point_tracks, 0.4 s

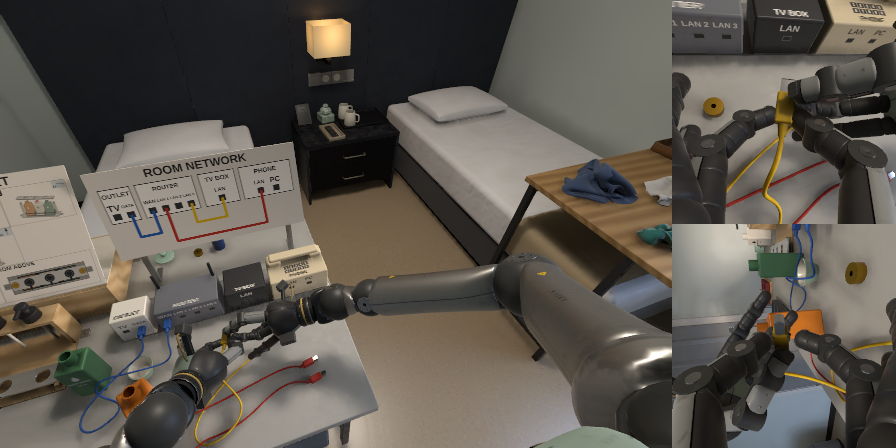R -220 237 685, -96 30 2, 20 62 76, 18, tips 0 -19 144, 23 83 143, 0 16 146, -23 89 140. L -237 253 666, 4 -9 99, 98 -19 -6, 8, tips 0 14 144, 23 -78 145, 0 -12 146, -23 -79 145. Base. Camera 1541, 0 -74 -68
0: (286.3, 316.0, 0.683)
1: (229.7, 328.9, 0.670)
2: (237.5, 335.1, 0.699)
3: (0.000, -0.019, 0.144)
4: (0.023, 0.083, 0.143)
5: (0.000, 0.016, 0.146)
6: (-0.023, 0.089, 0.140)
10: (195.6, 375.2, 0.547)
11: (229.1, 341.5, 0.666)
12: (216.4, 343.7, 0.667)
13: (0.000, 0.014, 0.144)
14: (0.023, -0.078, 0.145)
15: (0.000, -0.012, 0.146)
16: (-0.023, -0.079, 0.145)
base: (0.000, 0.000, 0.000)

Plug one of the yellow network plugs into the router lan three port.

0: (313.6, 301.0, 0.667)
1: (257.2, 314.4, 0.664)
2: (266.0, 322.7, 0.692)
3: (0.000, -0.020, 0.145)
4: (0.023, 0.102, 0.130)
5: (0.000, 0.018, 0.147)
6: (-0.023, 0.101, 0.130)
10: (195.8, 370.8, 0.550)
11: (225.7, 338.8, 0.670)
12: (216.5, 340.5, 0.670)
13: (0.000, -0.012, 0.129)
15: (0.000, 0.027, 0.119)
16: (-0.023, -0.078, 0.145)
